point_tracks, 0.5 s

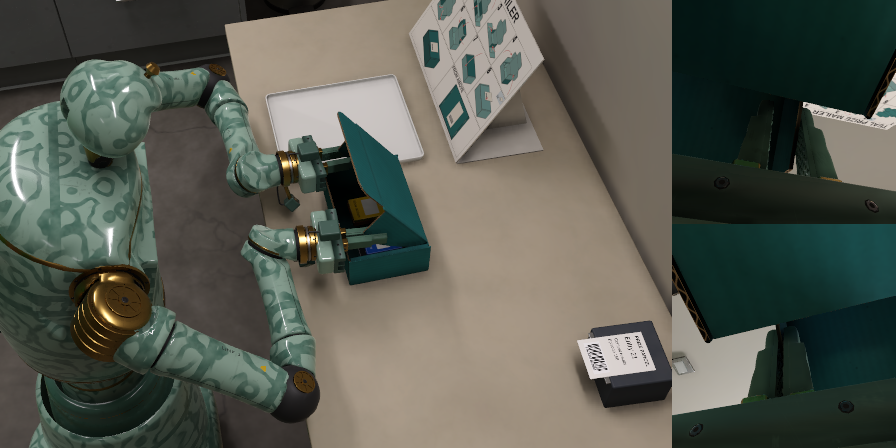R 80 22 1719, 99 -11 13, -16 -80 57, 2. L 37 -133 1842, 96 -19 21, -28 -72 63, 20. Base. Camera 1483, -2 -62 -79
0: (313.7, 241.9, 1.703)
1: (379.9, 239.8, 1.712)
2: (377.6, 229.9, 1.725)
10: (294.3, 165.5, 1.817)
11: (350.8, 148.1, 1.854)
12: (356.7, 161.8, 1.830)
base: (0.000, 0.000, 0.000)

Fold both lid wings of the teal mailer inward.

0: (312.9, 244.3, 1.708)
1: (378.9, 240.9, 1.717)
2: (376.8, 231.9, 1.728)
10: (279.6, 169.5, 1.816)
11: (336.1, 150.1, 1.853)
12: (342.7, 166.5, 1.825)
